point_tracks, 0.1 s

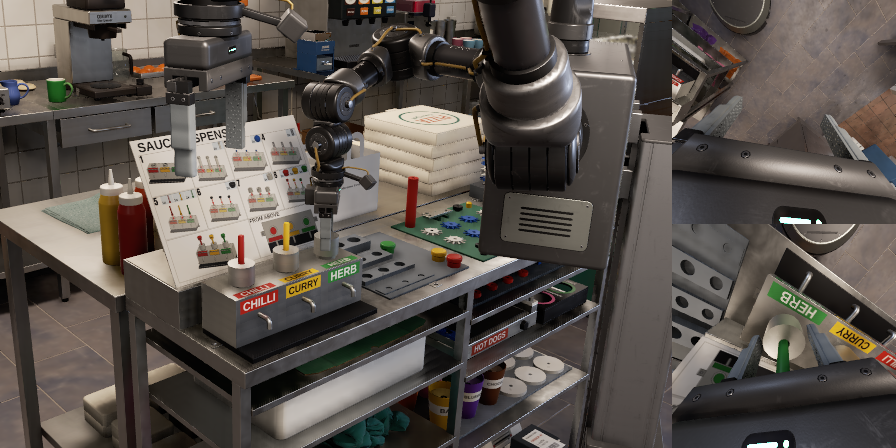R -20 31 1669, -3 94 34, -6 34 -94, 62. L -131 -78 850, -3 94 34, -30 32 -90, 110. Base. Camera 746, 3 -94 -34
0: (326.9, 182.4, 1.628)
1: (326.9, 230.8, 1.708)
2: (324.2, 244.9, 1.630)
10: (208.9, 33.4, 0.808)
11: (182.4, 164.7, 0.791)
12: (236.3, 135.5, 0.908)
base: (0.000, 0.000, 0.000)

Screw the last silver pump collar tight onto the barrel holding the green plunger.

0: (326.8, 182.5, 1.628)
1: (321.2, 230.9, 1.706)
2: (330.0, 244.9, 1.632)
10: (209.0, 33.3, 0.809)
11: (182.4, 164.6, 0.791)
12: (236.4, 135.4, 0.908)
